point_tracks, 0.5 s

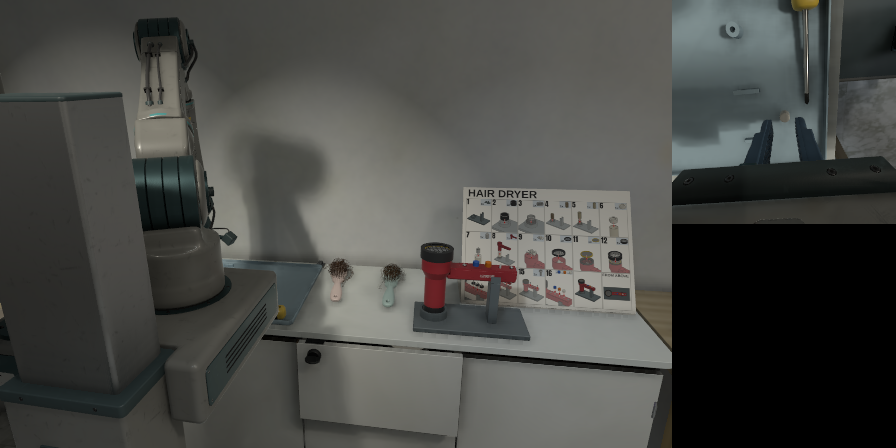R -329 164 1173, 2 95 31, -19 31 -93, 26. Base. Camera 557, -2 -95 -31
0: (197.7, 243.7, 1.136)
1: (207.0, 284.9, 1.194)
2: (198.7, 292.9, 1.152)
base: (0.000, 0.000, 0.000)

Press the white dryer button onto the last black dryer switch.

0: (199.6, 254.1, 1.145)
1: (208.3, 294.5, 1.203)
2: (200.1, 302.8, 1.161)
